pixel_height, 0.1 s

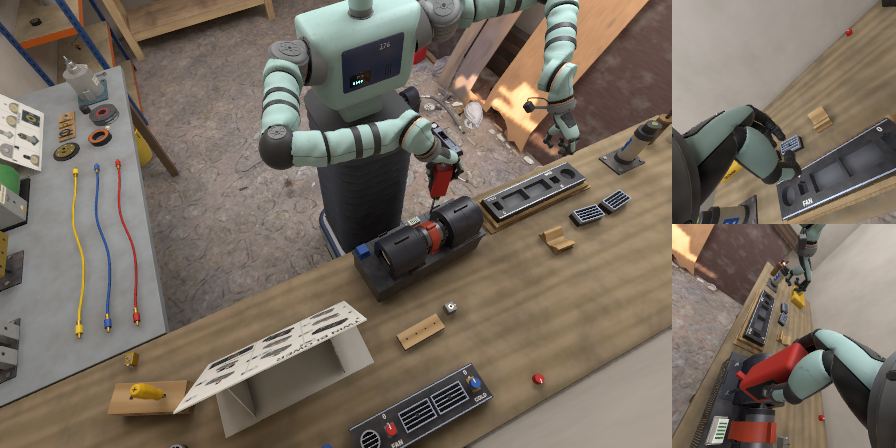R 221 709 593, 1 100 -1, 100 -1 6, 36, tips 13 14 105, 16 62 105, 3 63 105. L 563 752 698, 0 100 0, -56 0 83, 9, tips 14 -24 91, 15 -55 91, 5 -37 62. Base. Camera 992, -7 84 54, 100 8 0

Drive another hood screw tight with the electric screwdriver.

R440176278500500500485t502528492i500483496m500490497 L554150240500500500501t500500500i500501500m500500500 B500500500
